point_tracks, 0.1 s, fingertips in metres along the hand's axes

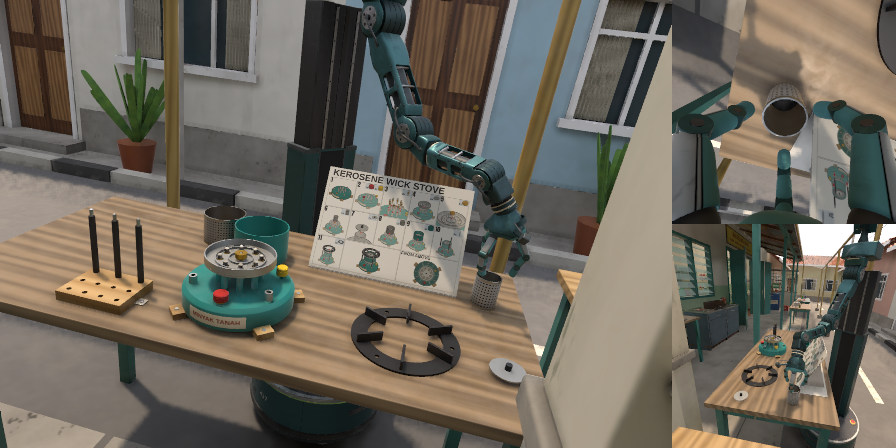R 409 111 1173, -12 92 36, -93 -24 29, 78, tips 0 -47 153, 41 24 153, -41 24 152. Base. Camera 595, 12 -92 -36
0: (504.6, 223.1, 1.129)
1: (512.2, 270.9, 1.158)
2: (473.3, 260.7, 1.187)
3 thumb: (0.000, -0.047, 0.153)
4 index: (0.041, 0.024, 0.153)
5 middle: (-0.041, 0.024, 0.152)
base: (0.000, 0.000, 0.000)

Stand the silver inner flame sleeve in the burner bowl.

0: (501.2, 232.1, 1.141)
1: (507.8, 278.8, 1.171)
2: (471.6, 269.1, 1.199)
3 thumb: (0.000, -0.043, 0.153)
4 index: (0.038, 0.022, 0.153)
5 middle: (-0.038, 0.022, 0.152)
